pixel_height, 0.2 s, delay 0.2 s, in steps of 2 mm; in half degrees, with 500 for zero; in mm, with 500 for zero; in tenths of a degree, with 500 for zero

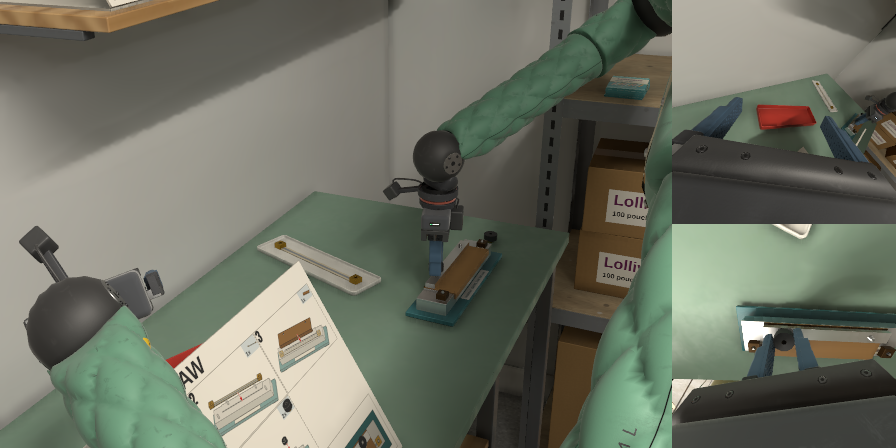R 159 690 1303, 0 100 1, 19 -1 98, 27. L -281 456 800, -20 38 90, 93 -22 30, 110. Base. Camera 1584, -1 42 91, 100 3 0

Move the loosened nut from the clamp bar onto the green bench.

R435261449500496500495 L101298564 B500500500
